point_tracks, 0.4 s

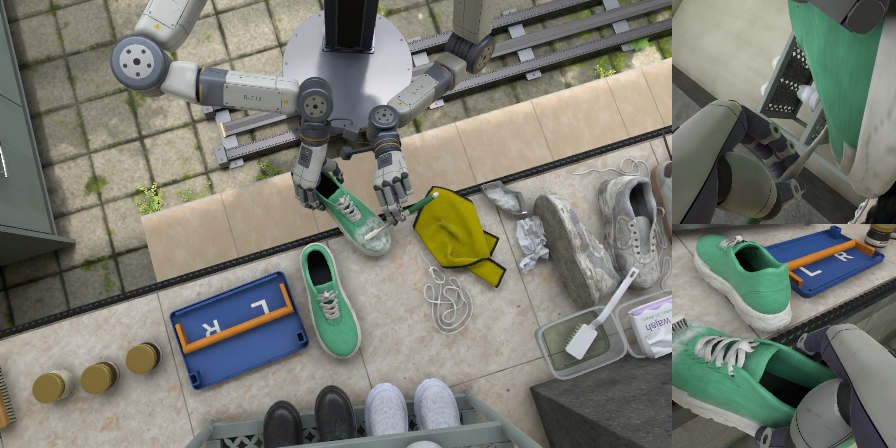R -13 -72 1044, 40 41 82, -59 80 -11, 57, tips 15 12 125, 20 85 126, 4 85 125, -12 83 121, -27 83 109. L 135 -16 1005, 38 92 12, 32 -26 91, 6, tips 17 -34 125, 24 -58 126, 6 -53 124, -10 -43 56, -22 -42 51. Base. Camera 1066, 0 -13 -99
0: (304.6, 163.5, 0.945)
1: (339.3, 177.3, 1.048)
2: (318.7, 204.7, 1.039)
3: (0.015, 0.012, 0.125)
4: (0.020, 0.085, 0.126)
5: (0.004, 0.085, 0.125)
6: (-0.012, 0.083, 0.121)
7: (-0.027, 0.083, 0.109)
10: (376.8, 163.6, 0.991)
11: (398.8, 214.0, 1.017)
12: (396.3, 216.9, 0.993)
13: (0.017, -0.034, 0.125)
14: (0.024, -0.058, 0.126)
15: (0.006, -0.053, 0.124)
16: (-0.010, -0.043, 0.056)
17: (-0.022, -0.042, 0.051)
base: (0.000, 0.000, 0.000)

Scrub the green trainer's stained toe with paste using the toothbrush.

0: (305.1, 163.7, 0.945)
1: (337.5, 180.0, 1.047)
2: (321.1, 202.1, 1.041)
3: (0.015, 0.040, 0.119)
4: (0.021, 0.071, 0.125)
5: (0.004, 0.076, 0.124)
6: (-0.012, 0.078, 0.122)
10: (374.4, 165.3, 0.987)
11: (396.4, 215.8, 1.013)
12: (394.3, 218.3, 0.995)
13: (0.014, -0.042, 0.122)
14: (0.022, -0.049, 0.123)
15: (0.005, -0.053, 0.124)
16: (-0.011, -0.043, 0.056)
